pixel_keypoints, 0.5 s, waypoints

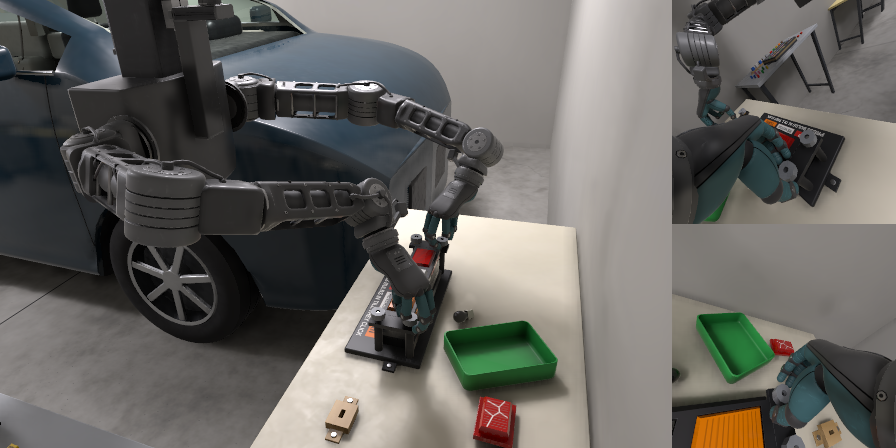R 134 168 881, 7 89 44, 54 34 -77, 35, tips 15 22 124, 24 72 126, 7 72 126, -10 40 64. L 244 34 1125, 6 89 46, 78 -32 53, 35, tips 15 -22 124, 24 -71 125, 6 -71 125, -10 -41 64. Base. Camera 1517, -6 -89 -45

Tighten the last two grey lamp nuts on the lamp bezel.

R572552498555638477589637520t500500500i500500500m500500500r500500501 L607448501602511509606529491t500500500i500501500m500500500r500500501 B500500500
